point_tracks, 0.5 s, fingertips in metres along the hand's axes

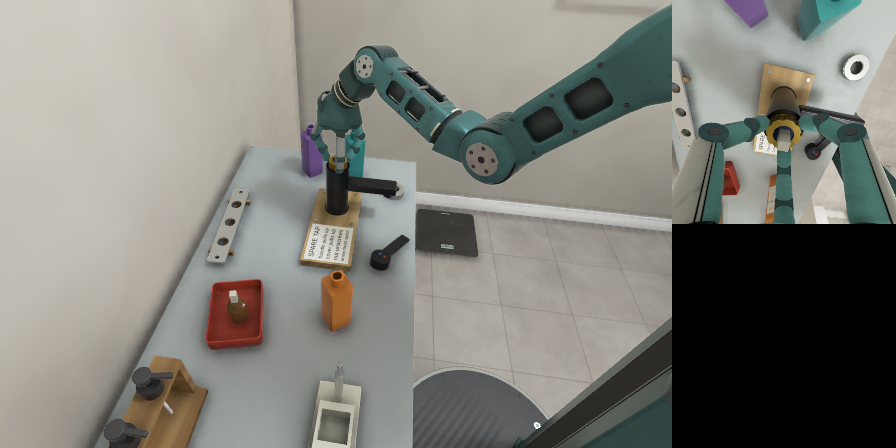R 5 -147 893, -2 69 72, 89 33 -30, 41, tips 0 -29 152, 25 15 152, -25 14 153. Base. Camera 713, 1 -69 -72
0: (338.6, 110.3, 0.806)
1: (325.5, 154.2, 0.902)
2: (349.5, 161.8, 0.883)
3 thumb: (0.000, -0.029, 0.152)
4 index: (0.025, 0.015, 0.152)
5 middle: (-0.025, 0.014, 0.153)
base: (0.000, 0.000, 0.000)

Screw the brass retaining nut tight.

0: (338.7, 110.6, 0.806)
1: (325.5, 163.2, 0.880)
2: (349.2, 152.7, 0.908)
3 thumb: (0.000, -0.030, 0.152)
4 index: (0.026, 0.015, 0.152)
5 middle: (-0.026, 0.015, 0.153)
